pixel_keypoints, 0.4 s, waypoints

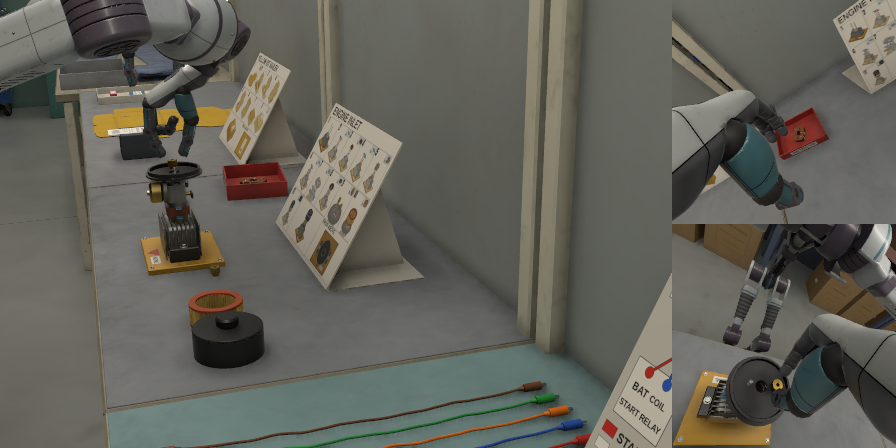R -330 -153 1786, 3 95 32, -100 2 4, 11, tips 21 36 153, 23 80 155, 8 54 93. L -436 -351 2128, 2 95 32, -96 10 -24, 80, tips 21 -8 153, 34 -108 155, 9 -108 154. Base. Camera 628, -3 -95 -31

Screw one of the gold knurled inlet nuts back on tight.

R330296502342382509329387492t500500500i500500500m500500500 L314203500298281500337278499t500500500i501500500m500500500 B500500500
